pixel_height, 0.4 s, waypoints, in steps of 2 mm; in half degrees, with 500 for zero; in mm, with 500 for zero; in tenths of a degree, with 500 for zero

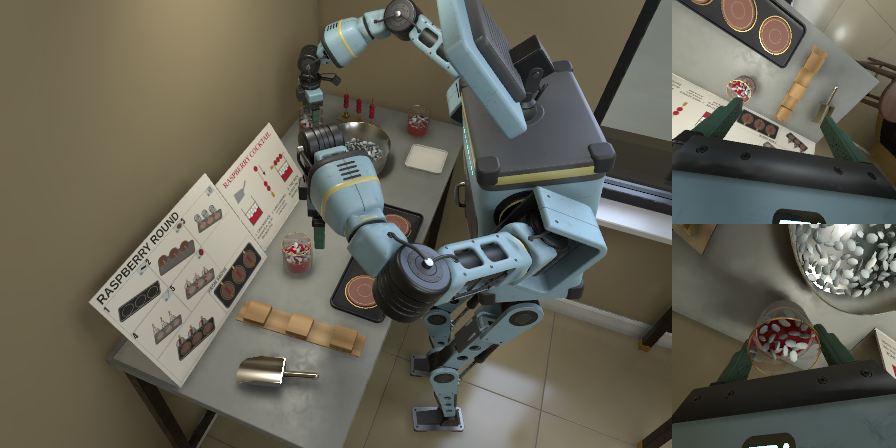R -72 994 1401, -1 100 -1, 36 0 -93, 80. L -21 782 725, 0 100 0, -6 0 -100, 110. Base. Camera 1970, 1 74 68, 100 -1 0

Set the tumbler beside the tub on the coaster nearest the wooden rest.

R322097528500500499490 L321221594500498500500 B500500500
